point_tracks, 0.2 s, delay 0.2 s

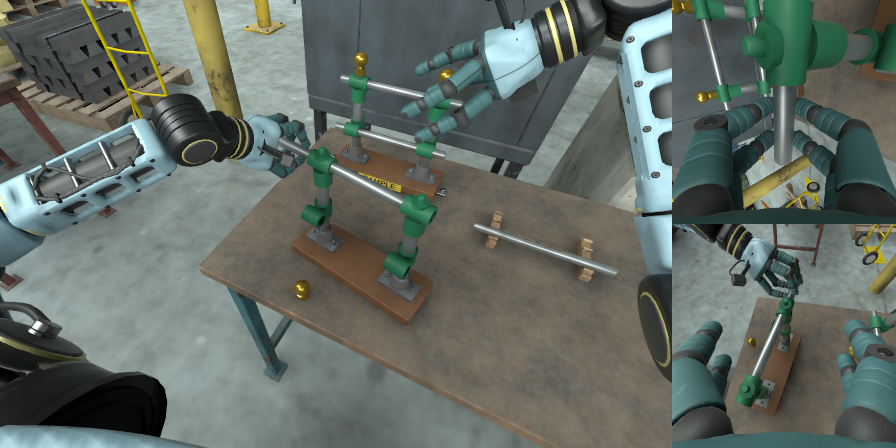R 120 -169 428, -76 22 61, 30 -72 63, 110, tips 19 -63 131, 19 63 131, -19 62 131, -19 -62 131. L -77 -141 589, 50 -11 86, -35 88 31, 13, tips 18 15 130, 19 -14 130, -19 -15 130, -19 14 130. Base. Camera 609, 0 -66 -75
0: (523.5, 49.4, 0.355)
1: (417.2, 122.7, 0.387)
2: (429.0, 77.7, 0.469)
3: (0.019, -0.063, 0.131)
4: (0.019, 0.063, 0.131)
5: (-0.019, 0.062, 0.131)
6: (-0.019, -0.062, 0.131)
10: (246.1, 139.7, 0.486)
11: (291.1, 155.6, 0.594)
12: (296.4, 138.9, 0.584)
13: (0.018, 0.015, 0.130)
14: (0.019, -0.014, 0.130)
15: (-0.019, -0.015, 0.130)
16: (-0.019, 0.014, 0.130)
base: (0.000, 0.000, 0.000)

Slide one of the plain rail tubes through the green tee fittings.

0: (523.5, 49.4, 0.355)
1: (417.2, 122.8, 0.387)
2: (429.0, 77.6, 0.469)
5: (-0.019, 0.063, 0.131)
6: (-0.019, -0.063, 0.131)
10: (246.4, 140.0, 0.485)
11: (292.4, 152.7, 0.592)
12: (295.8, 142.4, 0.585)
13: (0.019, -0.009, 0.118)
14: (0.019, 0.025, 0.100)
15: (-0.019, 0.025, 0.098)
16: (-0.018, -0.023, 0.105)
